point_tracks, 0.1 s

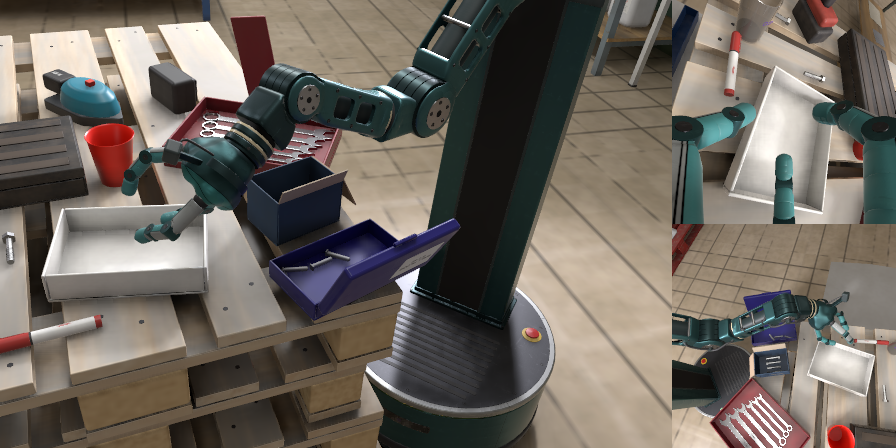R -244 -15 832, -83 44 34, -8 -69 72, 61, tips 0 -38 153, 33 19 153, -34 19 153. Camera 643, 7 -80 -59
0: (219.4, 168.8, 0.792)
1: (144.7, 233.5, 0.803)
2: (153.0, 191.7, 0.861)
3: (0.000, -0.038, 0.153)
4: (0.033, 0.019, 0.153)
5: (-0.034, 0.019, 0.153)

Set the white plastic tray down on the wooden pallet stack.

0: (222.2, 166.3, 0.790)
1: (147.2, 231.1, 0.802)
2: (155.5, 189.1, 0.860)
4: (0.034, 0.019, 0.153)
